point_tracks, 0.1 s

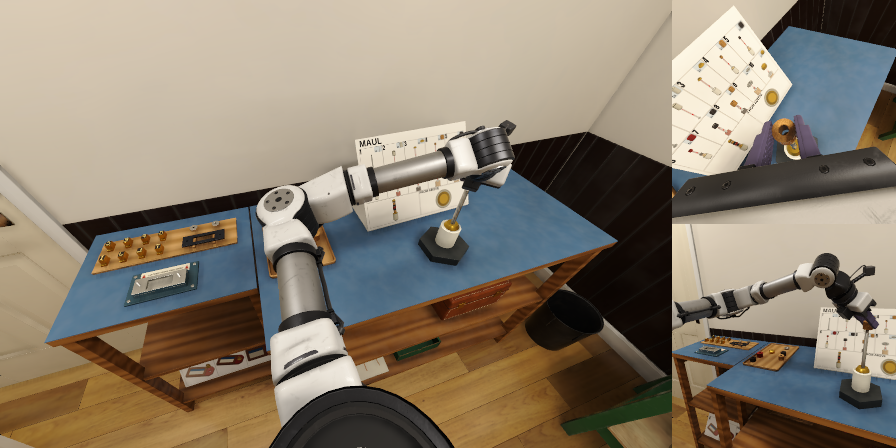R 342 -114 649, 37 4 93, 87 35 -36, 29. Base. Head 13 44. Camera 632, 0 -72 -69
0: (477.9, 165.9, 0.538)
1: (460.8, 175.0, 0.658)
2: (481.1, 180.5, 0.641)
base: (0.000, 0.000, 0.000)
head: (0.230, 0.767)

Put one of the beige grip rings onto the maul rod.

0: (477.1, 168.4, 0.541)
1: (466.1, 178.7, 0.656)
2: (474.4, 181.0, 0.649)
head: (0.229, 0.767)
